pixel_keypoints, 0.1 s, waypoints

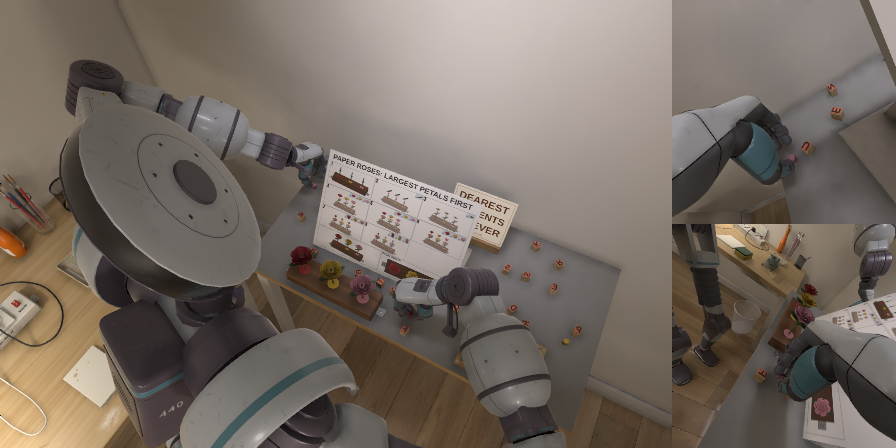R 192 225 1214, 8 56 82, -85 -39 35, 3, tips 22 45 153, 34 67 154, 9 69 155. L -72 -146 1500, 8 56 82, -49 74 -46, 27, tips 22 -35 153, 34 -82 155, 9 -82 154. Base. Camera 1200, -8 -56 -82

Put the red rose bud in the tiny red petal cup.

R557574458558611463553607461t500505498i500498499m500496498 L471390500473435502479423499t500500500i500500500 B500500500
